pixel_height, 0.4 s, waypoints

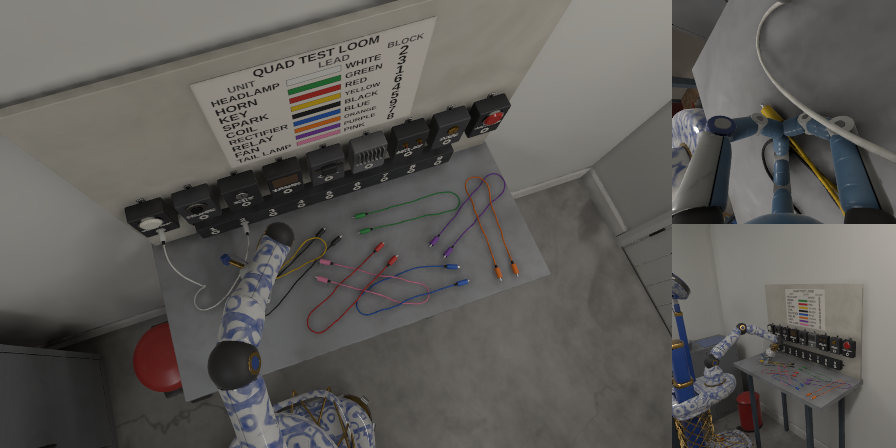R -247 1219 197, -44 77 -46, 53 64 56, 1, tips 0 -9 130, 7 2 133, -9 2 132. Base. Camera 1225, 0 95 32, 100 0 0

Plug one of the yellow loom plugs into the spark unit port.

R240297038500500500511t500515489i477488476m523490478 B500500500
